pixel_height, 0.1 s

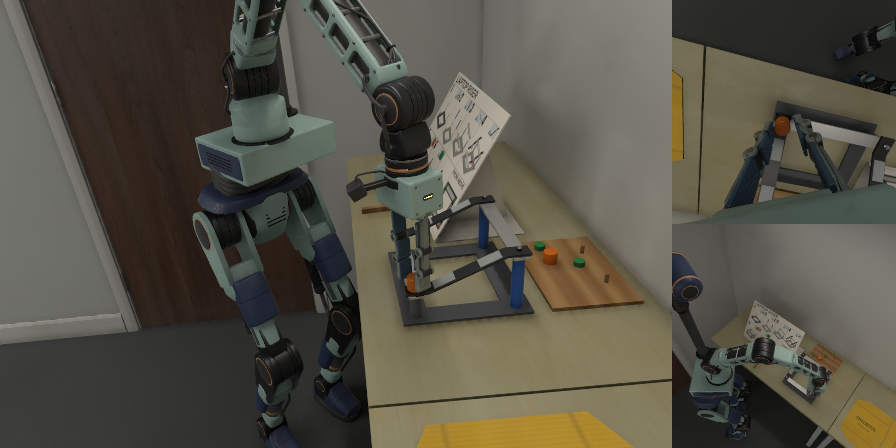R 76 470 710, 1 100 -1, -50 1 87, 35. Base. Camera 566, -5 46 89, 99 11 0

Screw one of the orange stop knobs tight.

R412271096499446500500 B500500500
